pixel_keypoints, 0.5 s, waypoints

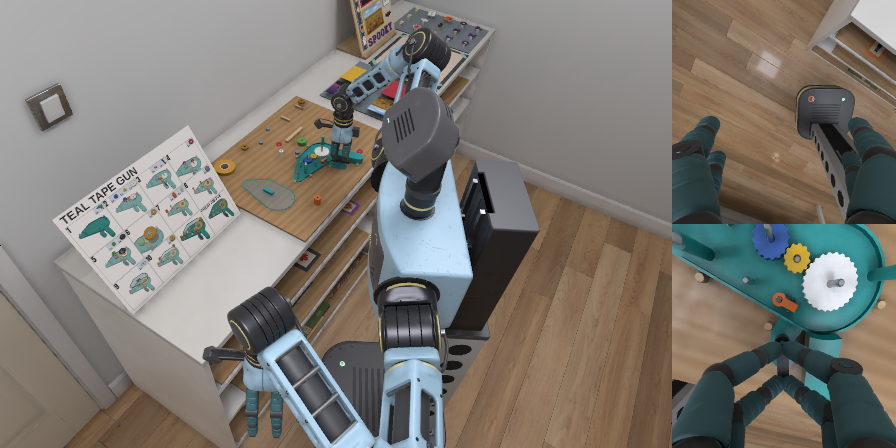R 16 -224 1555, -5 66 75, 21 -72 66, 0, tips 18 -9 130, 19 6 130, -19 5 130, -19 -7 130. L -109 271 778, -6 66 75, 3 -75 66, 112, tips 19 66 131, 19 -66 131, -19 -66 131, -19 66 131. Base. Camera 1064, 6 -66 -75

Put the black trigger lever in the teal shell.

R506355503503402503504397503t500508497i500487494m500488494r500513494 L430694500 B500500500
